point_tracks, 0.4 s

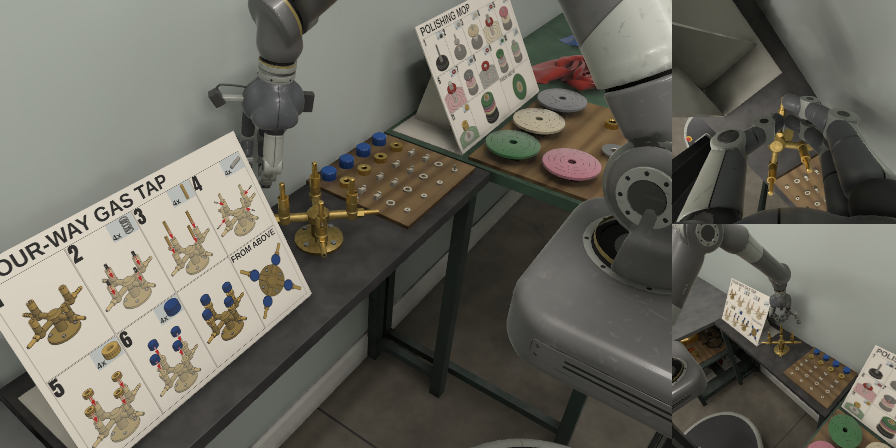R -122 -89 1052, -16 80 58, -22 -60 77, 0, tips 0 -11 176, 30 6 176, 0 11 178, -30 94 176. Base. Camera 727, 0 -79 -61
0: (271.5, 107.9, 0.983)
1: (265.2, 174.3, 1.044)
2: (263.7, 168.1, 1.059)
3: (0.000, -0.011, 0.176)
4: (0.030, 0.006, 0.176)
5: (0.000, 0.011, 0.178)
6: (-0.030, 0.094, 0.176)
base: (0.000, 0.000, 0.000)

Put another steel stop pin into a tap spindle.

0: (271.0, 112.5, 0.987)
1: (265.3, 178.5, 1.048)
2: (263.8, 172.3, 1.064)
3: (0.000, -0.006, 0.173)
5: (0.000, 0.001, 0.174)
